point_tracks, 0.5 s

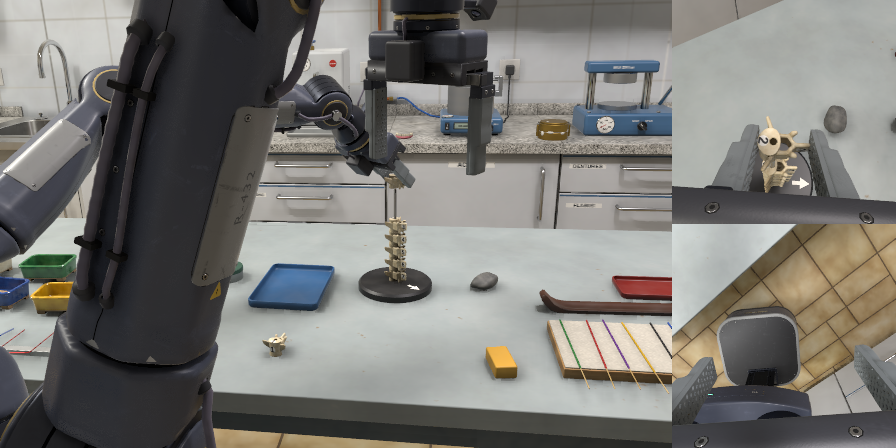R 90 -72 651, 3 95 32, 74 20 -65, 110. L 111 -84 1142, 57 48 67, 66 22 -72, 39. Camera 506, -3 -95 -32
0: (425.3, 30.4, 0.613)
1: (373.9, 145.4, 0.693)
2: (479.2, 161.3, 0.608)
10: (360.8, 138.8, 1.062)
11: (409.2, 179.3, 1.121)
12: (385.2, 173.8, 1.164)

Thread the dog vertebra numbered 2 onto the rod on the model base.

0: (425.3, 30.5, 0.613)
1: (373.9, 145.5, 0.693)
2: (479.2, 161.3, 0.609)
10: (360.7, 145.7, 1.066)
11: (406.9, 185.3, 1.128)
12: (386.9, 180.4, 1.164)
